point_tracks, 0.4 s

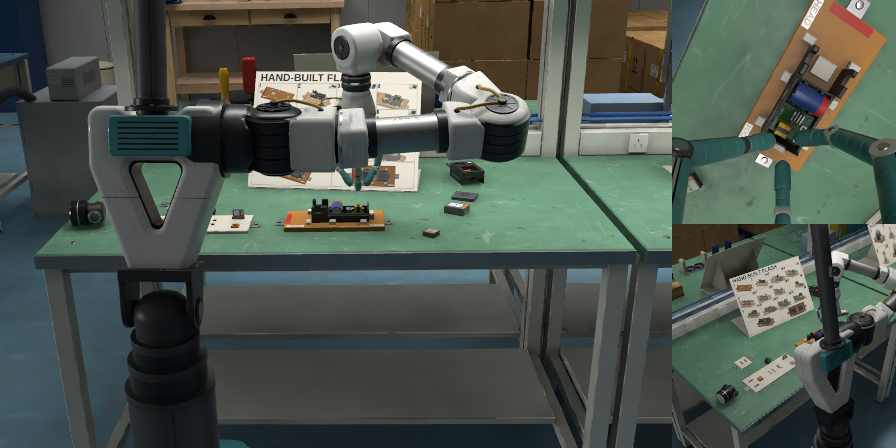R 47 -88 1646, 3 91 41, 2 -41 91, 22, tips 0 -16 198, 16 9 199, -17 8 199. Base. Camera 1398, -2 -93 -35
0: (356.0, 127.1, 1.597)
1: (357.1, 185.2, 1.627)
2: (357.0, 177.9, 1.666)
3: (0.000, -0.016, 0.198)
4: (0.016, 0.009, 0.199)
5: (-0.017, 0.008, 0.199)
base: (0.000, 0.000, 0.000)

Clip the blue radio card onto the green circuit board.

0: (355.6, 119.3, 1.591)
1: (356.8, 177.9, 1.620)
2: (356.7, 170.5, 1.661)
3: (0.000, -0.019, 0.199)
5: (-0.017, 0.009, 0.199)
